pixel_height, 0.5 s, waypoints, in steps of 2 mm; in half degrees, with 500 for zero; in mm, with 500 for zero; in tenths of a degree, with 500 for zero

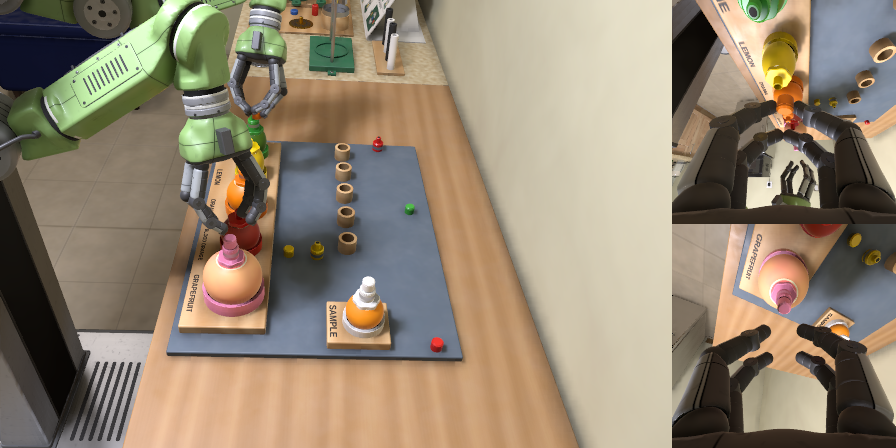R -116 535 625, 18 94 -29, 85 0 52, 28, tips 19 -22 146, 18 22 147, -18 22 147, -18 -22 147. L -121 557 967, -9 82 -56, 99 0 -17, 14, tips 18 15 146, 18 -14 146, -18 -8 144, -18 7 143. Base. Camera 1604, 4 65 76, 100 -6 0

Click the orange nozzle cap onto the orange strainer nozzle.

R230216535500500500499t500500500i500500500m500500500r500500500 L242137522499506500486t500495498i500509496m500501499r500499499 B500500500
